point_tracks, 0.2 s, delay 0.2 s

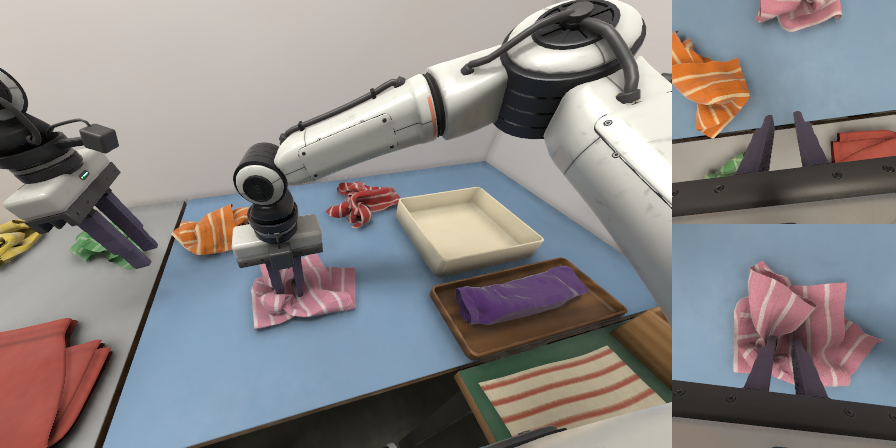R -89 130 475, 0 74 67, 97 -17 19, 24. L -337 49 424, 13 71 69, 24 65 -72, 30. Base. Head -15 42. Camera 438, 0 -74 -67
0: (280.3, 248.0, 0.395)
1: (278.1, 291.9, 0.471)
2: (300.5, 286.9, 0.479)
10: (84.3, 197.2, 0.341)
11: (137.4, 262.0, 0.406)
12: (146.8, 241.0, 0.442)
base: (0.000, 0.000, 0.000)
head: (-0.263, 0.732)

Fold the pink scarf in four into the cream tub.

0: (280.0, 246.6, 0.393)
1: (277.8, 290.9, 0.469)
2: (300.4, 285.9, 0.477)
10: (84.3, 197.2, 0.341)
11: (137.4, 262.1, 0.406)
12: (146.9, 241.0, 0.442)
head: (-0.264, 0.732)
